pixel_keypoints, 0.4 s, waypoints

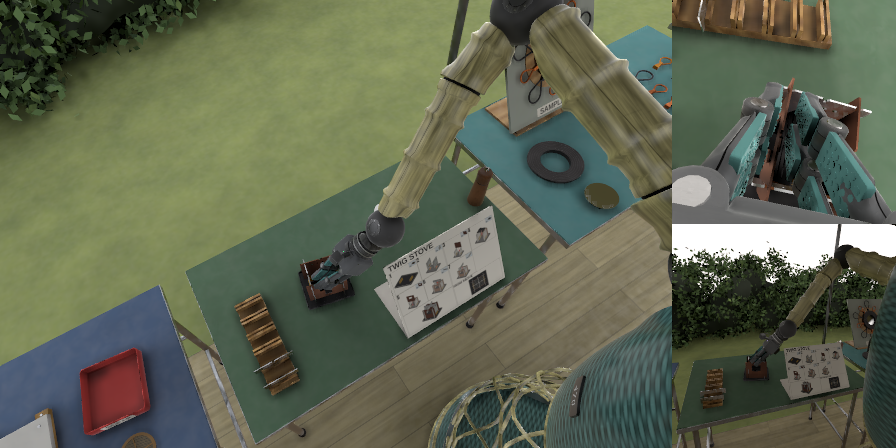R -29 142 1017, -60 58 56, -29 -80 52, 15. Base. Camera 1042, -7 -53 -85

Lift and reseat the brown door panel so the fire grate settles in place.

R517545502488588506487577498 B500500500
